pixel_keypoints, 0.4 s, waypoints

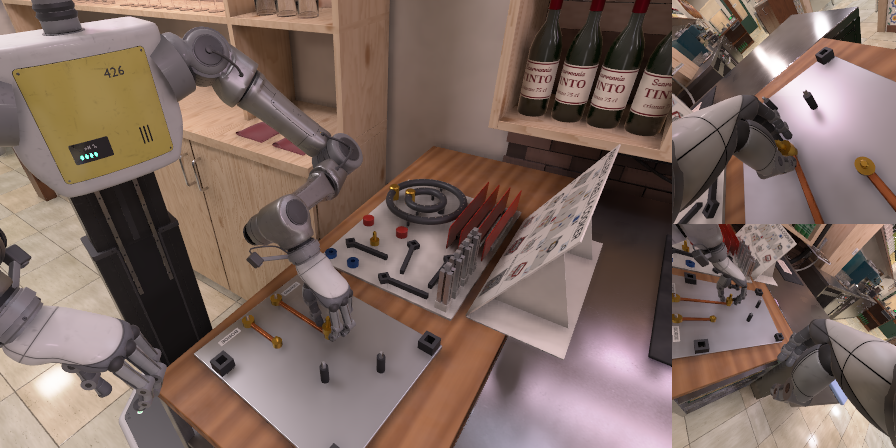R -269 204 524, 5 82 57, 100 -6 0, 38, tips 14 24 134, 25 78 135, 6 78 135, -11 78 131. L -17 202 816, 4 82 57, -75 -35 56, 27, tips 15 -29 134, 26 -73 135, 7 -73 136, -11 -43 71. Base. Camera 676, -5 -82 -58

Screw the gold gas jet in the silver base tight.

R254640501266738501315734501t500500500i500500500m500500500r500500500 L486584499483643498498657502t500497500i499503500m500503500r500500499 B500500500
